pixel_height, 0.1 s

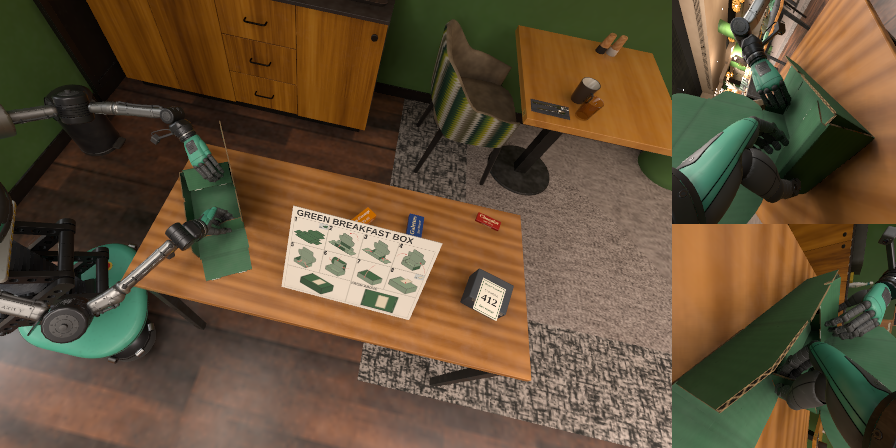R -280 1042 541, 65 75 15, -37 14 92, 0, tips 15 41 124, 23 54 126, 4 52 124, -13 50 122, -28 50 109. L -351 998 741, 48 88 1, -30 15 94, 52, tips 15 -12 124, 22 -78 126, 4 -80 125, -12 -81 122, -28 -83 109. Base. Camera 1065, 8 87 48, 100 -9 0

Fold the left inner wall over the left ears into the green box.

R227228016499500501500t505528486i498487495m501492496r501496498l500500500 L213171063501499501485t500498501i500507500m500500500r500500500l500500500 B500500500
